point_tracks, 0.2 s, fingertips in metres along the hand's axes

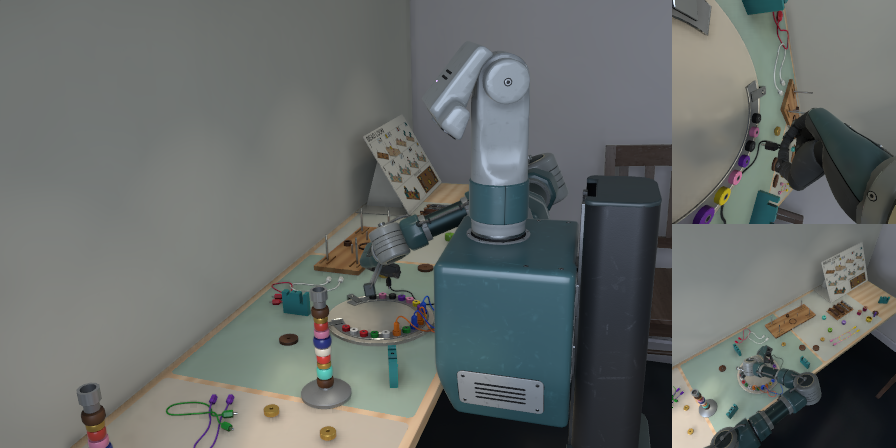R 130 119 1611, 53 43 73, -75 -18 64, 0, tips 18 39 106, 20 49 108, 7 45 63, -11 43 56, -22 42 51. Base. Camera 699, -6 -95 -32
0: (364.5, 253.0, 1.523)
1: (392.9, 274.1, 1.604)
2: (386.2, 272.2, 1.617)
3 thumb: (0.018, 0.039, 0.106)
4 index: (0.020, 0.049, 0.108)
5 middle: (0.007, 0.045, 0.063)
6 ring: (-0.011, 0.043, 0.056)
7 little: (-0.022, 0.042, 0.051)
base: (0.000, 0.000, 0.000)

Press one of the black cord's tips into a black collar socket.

0: (366.3, 254.2, 1.524)
1: (394.5, 275.1, 1.605)
2: (387.6, 273.1, 1.618)
3 thumb: (0.019, 0.052, 0.099)
4 index: (0.022, 0.038, 0.099)
6 ring: (-0.011, 0.044, 0.055)
7 little: (-0.022, 0.041, 0.051)
